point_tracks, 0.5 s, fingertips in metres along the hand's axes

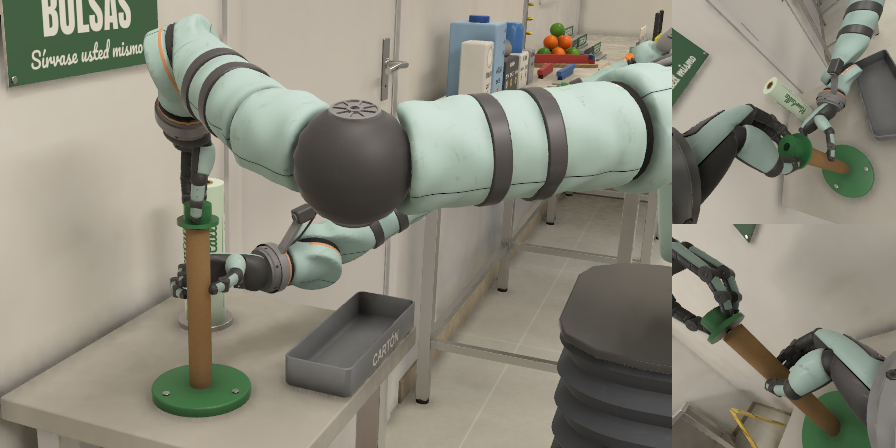R -162 74 1055, -20 28 -94, -98 -8 19, 22, tips 13 20 104, 18 54 105, 3 55 105. L -158 -19 1022, -2 96 28, 21 28 -94, 23, tips 10 -20 104, 18 -57 104, 3 -56 104. Base. Camera 519, 2 -96 -29
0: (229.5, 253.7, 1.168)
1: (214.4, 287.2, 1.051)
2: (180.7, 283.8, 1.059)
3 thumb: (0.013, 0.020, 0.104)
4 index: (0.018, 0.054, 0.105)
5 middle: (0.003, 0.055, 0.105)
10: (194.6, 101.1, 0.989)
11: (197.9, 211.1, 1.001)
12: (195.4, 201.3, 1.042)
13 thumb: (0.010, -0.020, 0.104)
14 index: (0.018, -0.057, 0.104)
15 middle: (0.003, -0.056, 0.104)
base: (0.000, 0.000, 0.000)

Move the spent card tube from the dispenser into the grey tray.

0: (229.7, 253.8, 1.168)
1: (208.7, 286.7, 1.053)
2: (186.7, 284.5, 1.058)
3 thumb: (0.013, 0.035, 0.101)
4 index: (0.017, 0.046, 0.103)
5 middle: (0.004, 0.051, 0.104)
10: (194.8, 100.7, 0.990)
11: (209.5, 206.3, 1.021)
12: (186.2, 204.0, 1.028)
13 thumb: (0.016, -0.033, 0.101)
14 index: (0.017, -0.049, 0.102)
15 middle: (0.003, -0.054, 0.103)
